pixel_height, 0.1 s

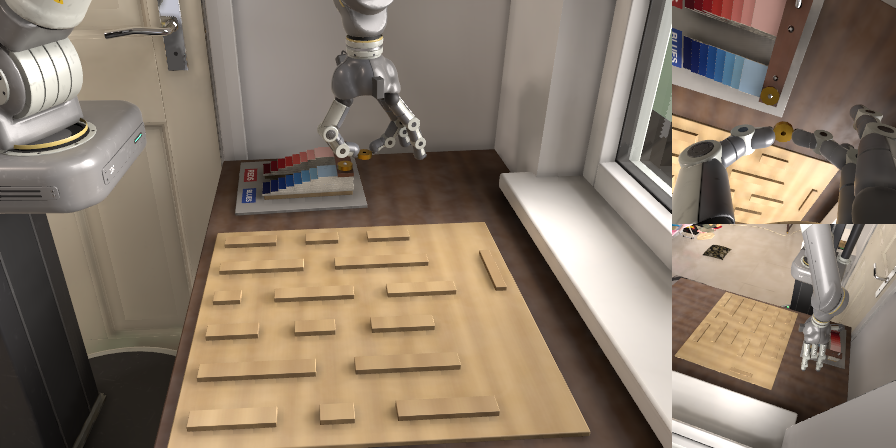R 41 444 1020, 0 100 2, 94 -1 35, 20, tips 0 -23 158, 30 95 177, 0 20 160, -30 94 176. Camera 548, -1 50 87, 100 2 0

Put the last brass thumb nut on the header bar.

R354140105500481500485t500505498i500500500m500493497r500500500
